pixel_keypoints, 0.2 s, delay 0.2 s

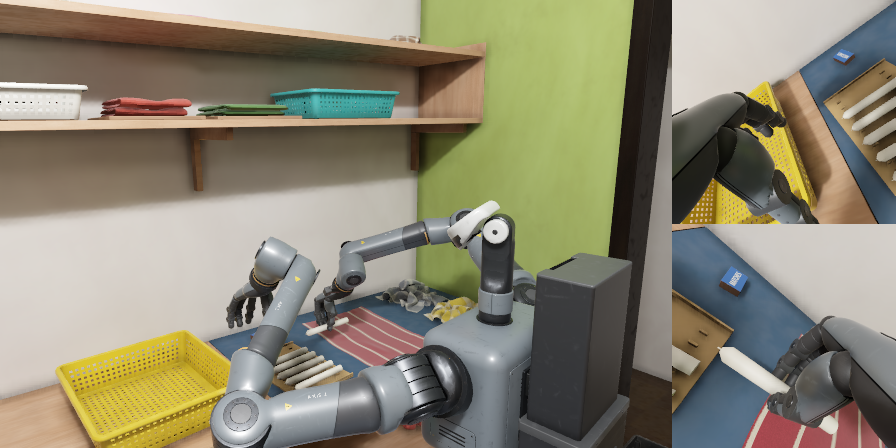R -30 308 1475, 1 98 21, -63 -16 76, 13, tips 16 32 124, 25 61 125, 6 61 125, -14 61 120. L -184 242 1131, 2 98 20, 69 14 -72, 96, tips 17 13 122, 29 -106 123, 6 -107 125, -18 -107 121. Base. Camera 663, -2 -98 -20

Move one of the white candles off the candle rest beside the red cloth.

R507588525510644528506641521t502512497i499492498m500495498r500500501 L419579500436663500408642500
